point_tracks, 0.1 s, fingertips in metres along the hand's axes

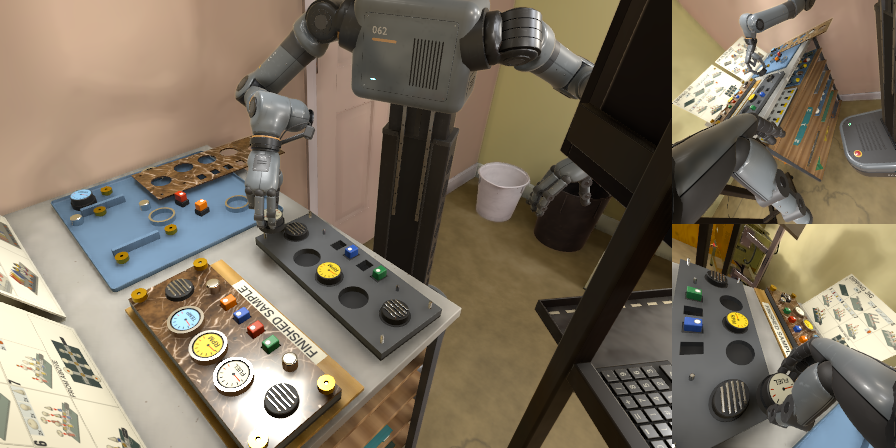R -141 -21 961, -2 80 60, -11 60 -79, 42, tips 16 16 124, 26 75 125, 6 75 124, -14 42 56. L 488 -49 963, -1 80 60, 100 -4 7, 96, tips 17 13 122, 29 -106 123, 6 -107 125, -18 -107 121. Base. Camera 1533, 1 -80 -60
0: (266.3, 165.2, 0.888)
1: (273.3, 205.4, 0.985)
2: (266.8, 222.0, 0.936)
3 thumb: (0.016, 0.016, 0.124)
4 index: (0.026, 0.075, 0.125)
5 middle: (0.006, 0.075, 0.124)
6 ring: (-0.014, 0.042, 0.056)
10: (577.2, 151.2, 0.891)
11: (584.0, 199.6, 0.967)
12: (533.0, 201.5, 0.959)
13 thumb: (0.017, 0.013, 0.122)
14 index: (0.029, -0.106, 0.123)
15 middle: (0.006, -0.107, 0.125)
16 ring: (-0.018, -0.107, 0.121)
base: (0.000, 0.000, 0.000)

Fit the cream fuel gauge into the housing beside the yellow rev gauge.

0: (278.4, 172.3, 0.866)
1: (281.0, 215.1, 0.956)
2: (282.4, 228.3, 0.918)
3 thumb: (0.018, 0.035, 0.120)
4 index: (0.025, 0.066, 0.124)
5 middle: (0.006, 0.066, 0.122)
6 ring: (-0.013, 0.042, 0.056)
10: (577.3, 151.2, 0.891)
11: (584.0, 199.6, 0.967)
12: (533.0, 201.6, 0.959)
